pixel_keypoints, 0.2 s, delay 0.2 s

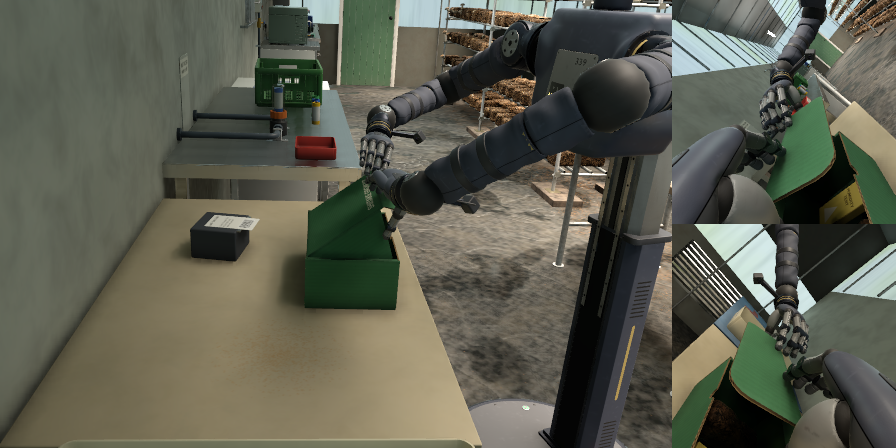R 90 -96 1385, -25 94 -23, 9 -21 -97, 90, tips 15 -5 125, 21 100 125, 4 100 125, -12 100 122, -28 99 105. L 99 -25 1203, -29 55 78, -1 82 -58, 90, tips 16 5 125, 22 -100 126, 4 -100 125, -12 -101 121, -28 -101 104. Base. Camera 1406, 4 -93 -36

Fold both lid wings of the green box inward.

R533332499522416500524389495t499499500i500499500m500500500r500500500l500502500 L568373475548472472540403476t499501500i499500500m500500500r500501500l500500500 B500500500
